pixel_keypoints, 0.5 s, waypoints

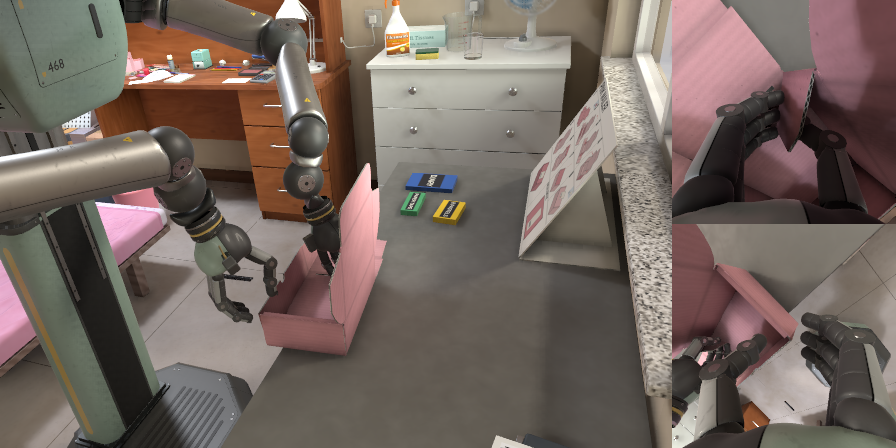R -136 127 942, 42 78 45, -79 56 -23, 39, tips 0 -30 145, 23 28 146, 0 27 146, -23 28 147. L 35 111 1126, 41 84 36, 42 18 -89, 0, tips 0 5 143, 23 -8 146, 0 -11 145, -23 -12 141. Base. Camera 1439, -10 -86 -49

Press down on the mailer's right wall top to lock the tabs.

R370540546430602500407621550t500500500i500500500m500500500r500500500 L492514504517588504514584504t500478486i500512495m500511496r500499503 B500500500
